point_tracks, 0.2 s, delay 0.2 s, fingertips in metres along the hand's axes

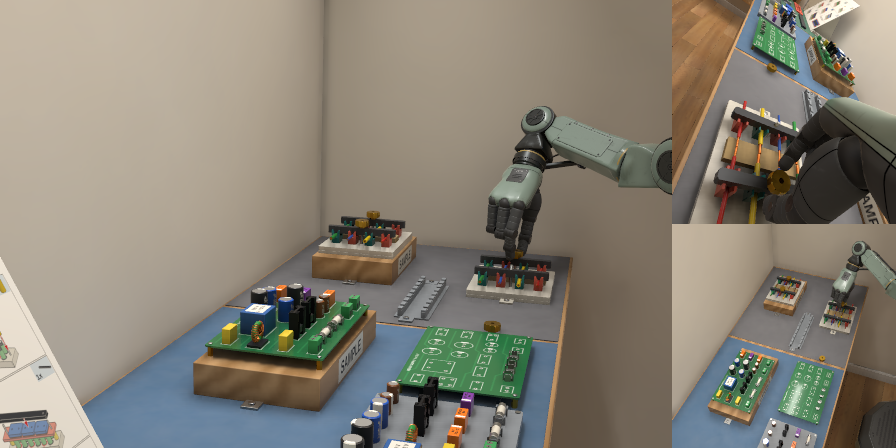R 351 49 1744, -5 98 18, -59 12 -80, 19, tips 19 29 149, 20 82 150, 8 53 89, -13 48 80. Base. Camera 1320, 2 -98 -21
0: (520.4, 186.9, 1.723)
1: (519.4, 246.6, 1.760)
2: (510.9, 249.3, 1.728)
3 thumb: (0.019, 0.029, 0.149)
4 index: (0.020, 0.082, 0.150)
5 middle: (0.008, 0.053, 0.089)
6 ring: (-0.013, 0.048, 0.080)
base: (0.000, 0.000, 0.000)

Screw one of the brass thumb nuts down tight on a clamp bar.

0: (520.2, 186.8, 1.723)
1: (518.5, 246.7, 1.757)
2: (511.6, 249.0, 1.731)
3 thumb: (0.019, 0.034, 0.149)
4 index: (0.020, 0.077, 0.150)
5 middle: (0.008, 0.052, 0.089)
